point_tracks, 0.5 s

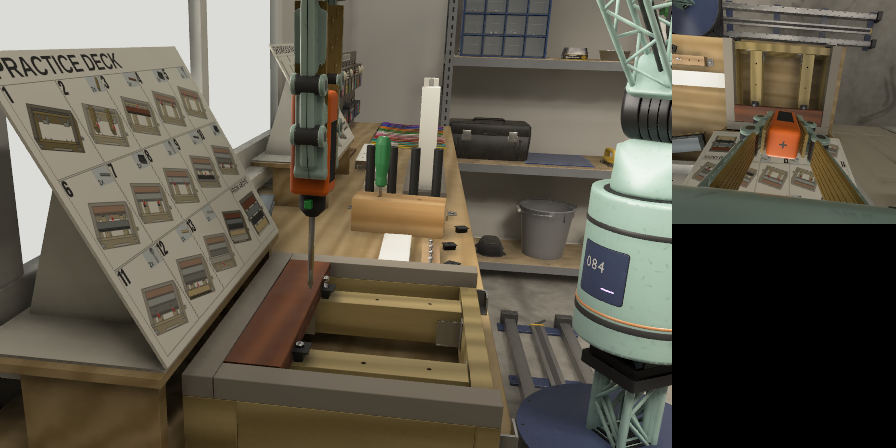R -20 -78 680, -3 96 28, -21 27 -94, 41. Base. Camera 388, 3 -96 -28
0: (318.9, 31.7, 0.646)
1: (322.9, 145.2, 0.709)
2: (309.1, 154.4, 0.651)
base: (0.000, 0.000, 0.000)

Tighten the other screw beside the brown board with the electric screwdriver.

0: (330.0, 23.1, 0.733)
1: (332.9, 125.2, 0.792)
2: (322.8, 131.1, 0.743)
